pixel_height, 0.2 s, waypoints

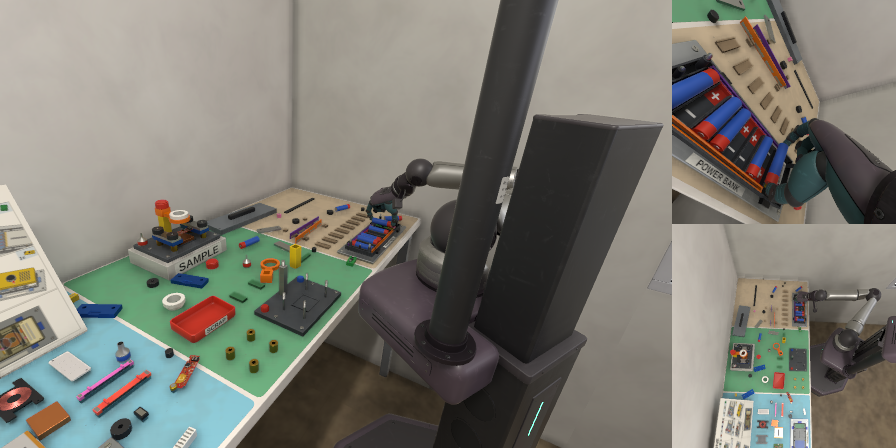R 179 434 1033, 19 91 36, -88 0 47, 40, tips 15 10 124, 16 84 125, 6 45 63, -10 42 56, -22 41 51. Base. Camera 487, 3 41 91, 100 -6 0

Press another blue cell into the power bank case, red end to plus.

R381219053500500500485t500513499i501488499m500499500r500500500l501499501 B500500500
